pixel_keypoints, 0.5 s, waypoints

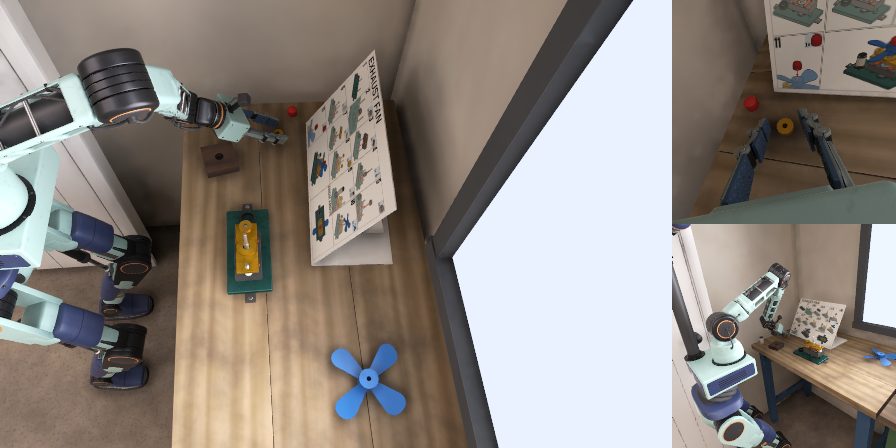R -160 -246 1285, 64 4 77, 44 81 -40, 49. Base. Camera 1058, 8 -47 -88

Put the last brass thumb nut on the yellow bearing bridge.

R402347503436353497440367509 B500500500
